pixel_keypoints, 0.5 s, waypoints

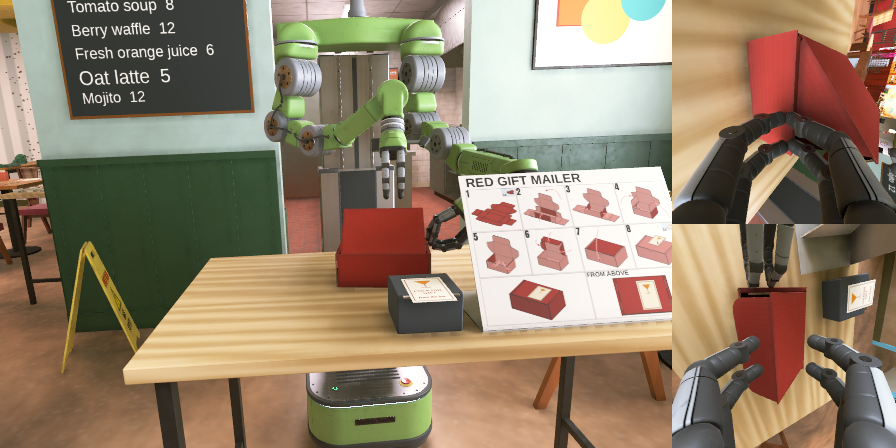R 142 -84 1066, -1 98 -18, -13 -18 -98, 52, tips 18 -34 146, 18 34 146, -18 34 147, -18 -34 146. L 245 44 1071, -74 62 24, -66 -75 -8, 0, tips 18 7 147, 18 -5 146, -18 -2 144, -18 11 148. Base. Camera 368, -4 -98 -22

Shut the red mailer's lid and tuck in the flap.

R555382531556454528556438521t500495500i500506500m500506500r500494500 L634485503591525503598537504t500492497i500506497m500503499r500484494
